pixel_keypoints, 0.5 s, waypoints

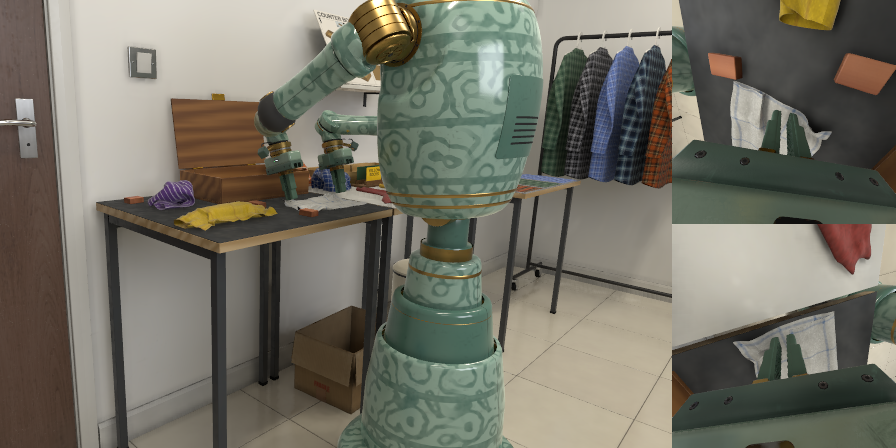R 15 -113 1675, 18 98 2, 73 -12 -67, 10. L -130 -82 1514, 23 97 7, -72 12 68, 10. Base. Camera 1094, 4 -97 -22

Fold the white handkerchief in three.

R497387499496444505509441498 L445392500448454507459451495 B500500500
